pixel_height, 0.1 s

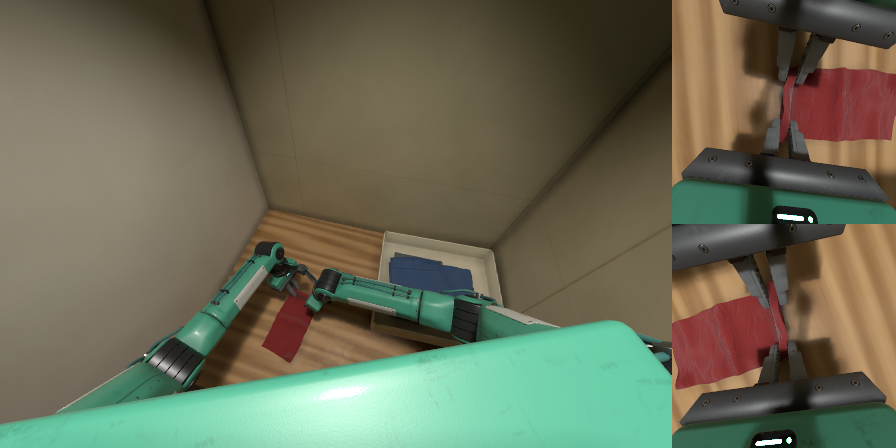R -81 874 340, -30 94 14, 49 3 87, 13. L -150 872 377, 27 94 -19, -49 -3 -87, 13. Base. Head -9 52. Camera 906, 0 79 62, 100 0 0

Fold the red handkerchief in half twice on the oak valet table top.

R312300036502500499496 L293290038502500499497 B500500500 E501501
